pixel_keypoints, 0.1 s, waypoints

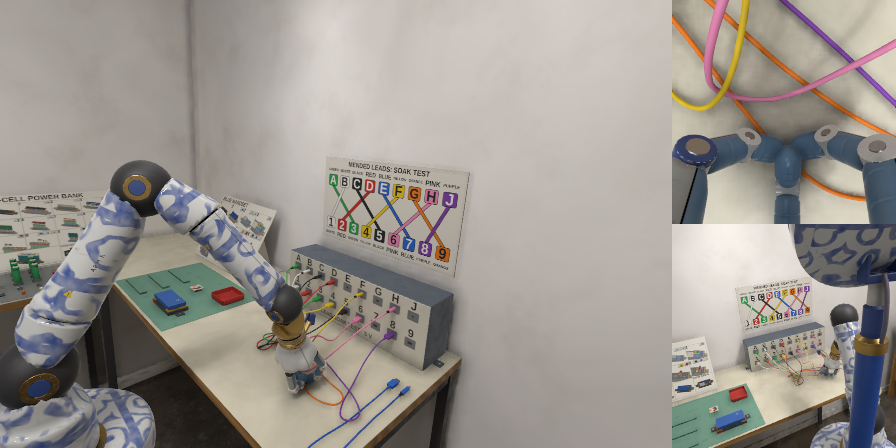R -77 367 817, 10 84 54, 66 35 -67, 2, tips 0 -9 135, 11 8 136, 5 0 127. Base. Camera 561, 6 -97 -24

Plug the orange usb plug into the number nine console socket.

R458684498464731496468737502t500512492i487491488m501496499 B500500500
